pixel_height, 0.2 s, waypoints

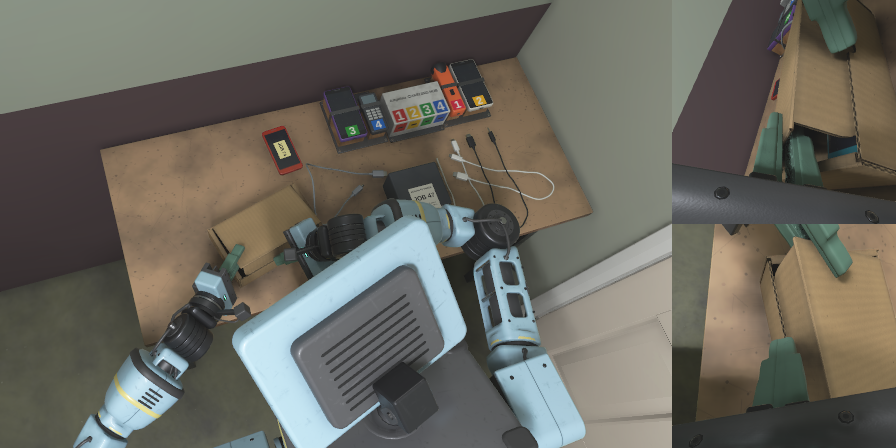R 34 1214 376, -56 83 1, -51 -36 78, 0. L -55 1207 384, 40 21 89, 18 94 -30, 5. Base. Camera 1302, 11 93 35, 99 -12 0

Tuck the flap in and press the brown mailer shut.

R283257110496501495501 L238253091500500500495 B500500500
